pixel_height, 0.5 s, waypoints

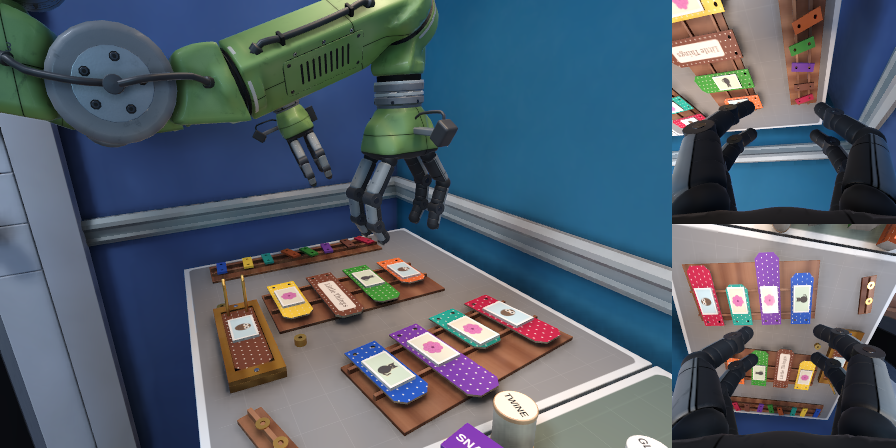R 76 172 517, 0 100 1, -86 1 -51, 66, tips 18 -42 147, 18 41 147, -18 41 147, -18 -41 147. L -53 171 894, 34 94 7, -21 0 98, 66, tips 18 41 147, 18 -41 147, -18 -41 147, -18 41 147. Base. Camera 386, -2 31 95, 100 5 0

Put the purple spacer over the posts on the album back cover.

R400260159500500500501t500500500i500500500m500500500r500500500 L317196160t500500500i500501500m500501500r500499500 B500500500
